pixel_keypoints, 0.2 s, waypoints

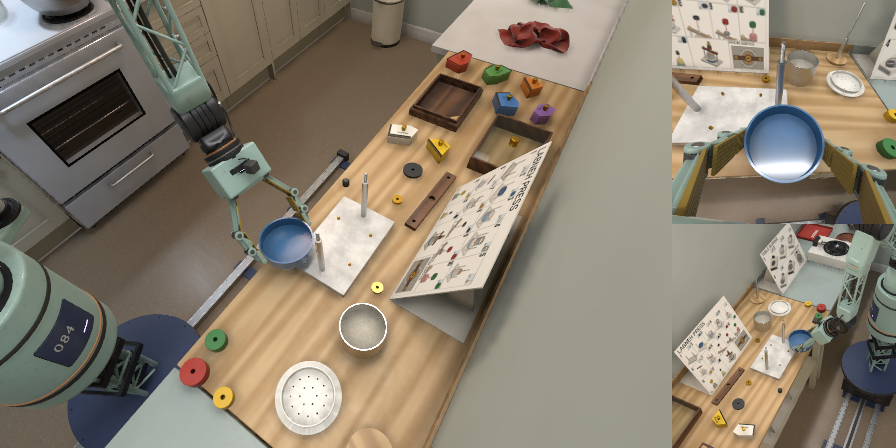R -132 37 877, 47 79 40, -68 61 -40, 135. Base. Camera 1626, -3 -56 -83

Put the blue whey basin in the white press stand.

R436450510482478512444534515 B500500500
